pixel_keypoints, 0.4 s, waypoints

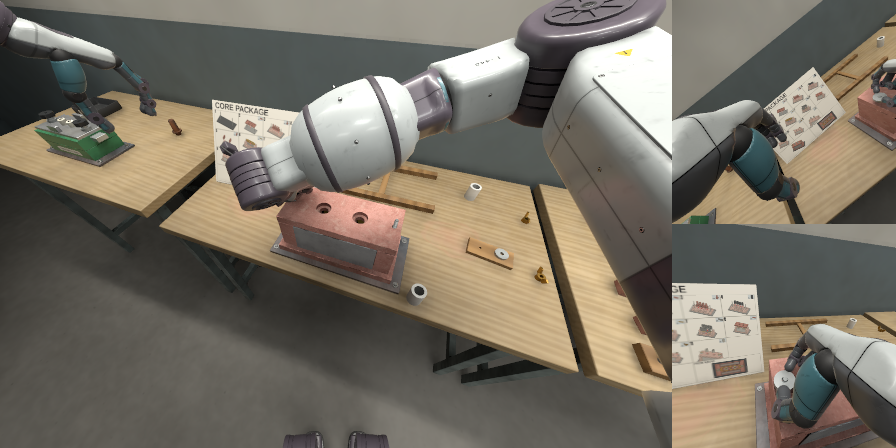R -117 -81 621, -28 31 91, 74 -53 41, 16, tips 24 33 133, 26 82 136, 8 55 79. L -461 -241 494, 1 63 77, -49 68 -55, 69, tips 21 -13 153, 29 -103 155, 6 -103 155. Base. Head 0 51. Camera 615, 0 -63 -78

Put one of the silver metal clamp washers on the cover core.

R464428517455462519460457509t501506497i501491496m500500500 L243236500272348504310325497t500501500i500500500m500500500 B500500500
